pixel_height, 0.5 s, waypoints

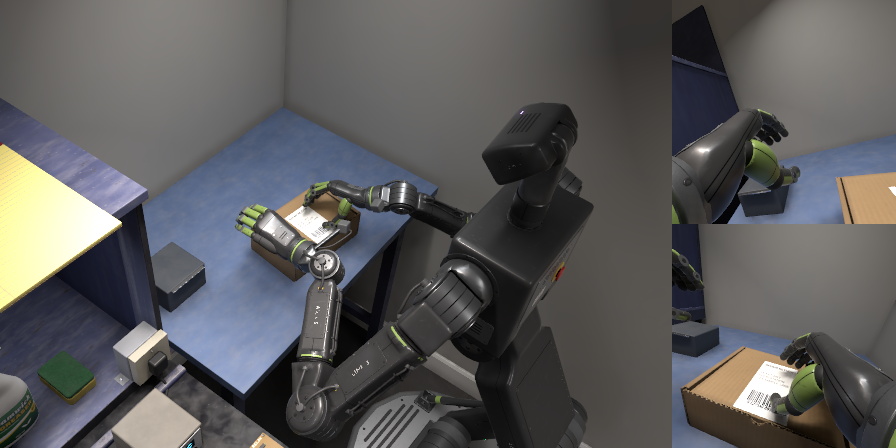R 53 1184 1193, -65 74 -15, -65 -45 61, 55, tips 12 11 122, 21 81 126, 4 81 125, -13 82 121, -27 84 109. L -81 1096 1060, -48 61 63, 66 72 -21, 50, tips 15 -14 124, 21 -79 125, 4 -79 125, -12 -80 122, -28 -82 110. Base. Camera 1294, 6 71 70, 100 -9 0

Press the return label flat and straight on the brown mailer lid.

R315218091500500499503t502498501i500500500m500500500r500500500l500500500 L254226201501501498500t500500500m500500500r500500500l500500500 B500500500
